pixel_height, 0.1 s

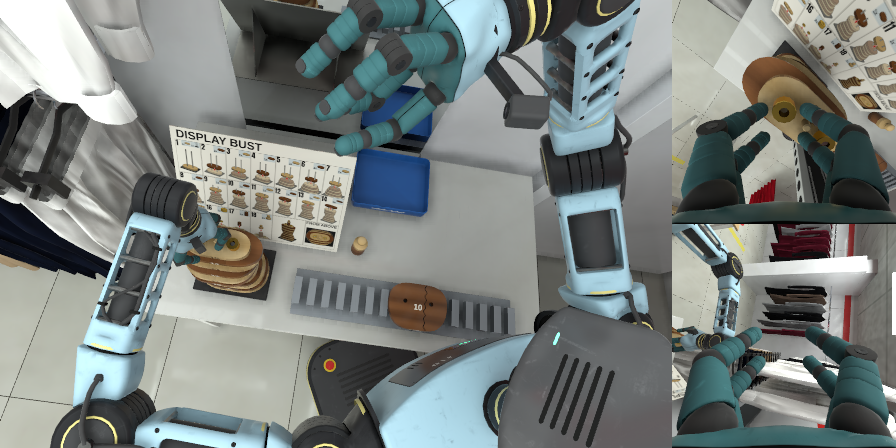R 22 239 181, -86 25 -45, -23 -97 -10, 44, tips 19 -30 131, 19 30 131, -19 30 131, -19 -30 131. L -195 732 210, -1 100 0, 83 1 56, 32, tips 19 24 131, 19 -24 131, -19 -24 131, -19 24 131. Base. Camera 1006, 9 94 34, 100 -9 0

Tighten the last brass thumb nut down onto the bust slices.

R334104767500500500501i500500500m500501500r500499500 L201244274500500500490t500496500i500505500m500505500r500496500 B500500500
